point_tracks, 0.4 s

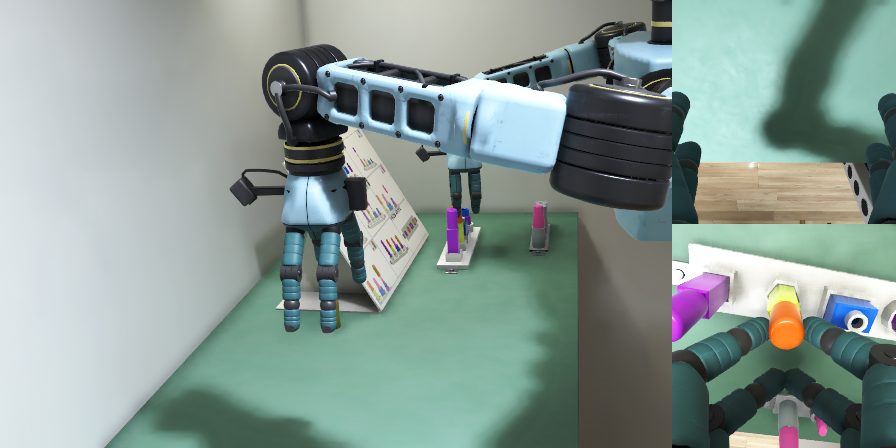R 254 -32 1741, 8 95 29, 7 -29 95, 16, tips 19 -14 131, 19 17 131, -19 6 128, -19 -6 128. L -9 73 926, 8 95 29, 25 -30 92, 112, tips 19 66 131, 19 -66 131, -19 -66 131, -19 66 131. Base. Camera 582, -8 -95 -29
0: (462.4, 146.5, 1.706)
1: (465.6, 209.1, 1.724)
2: (464.2, 204.1, 1.757)
3: (0.019, -0.014, 0.131)
4: (0.019, 0.017, 0.131)
5: (-0.019, 0.006, 0.128)
6: (-0.019, -0.006, 0.128)
10: (316.0, 181.1, 0.892)
11: (341.9, 270.8, 0.987)
12: (308.8, 317.8, 0.866)
13: (0.019, 0.066, 0.131)
14: (0.019, -0.066, 0.131)
15: (-0.019, -0.066, 0.131)
16: (-0.019, 0.066, 0.131)
base: (0.000, 0.000, 0.000)

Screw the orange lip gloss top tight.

0: (461.1, 145.0, 1.713)
1: (469.3, 207.7, 1.725)
2: (458.3, 202.1, 1.769)
3: (0.019, -0.022, 0.131)
4: (0.019, 0.025, 0.131)
5: (-0.019, 0.016, 0.129)
6: (-0.019, -0.015, 0.129)
10: (316.0, 180.9, 0.892)
11: (342.0, 270.5, 0.987)
12: (308.8, 317.6, 0.866)
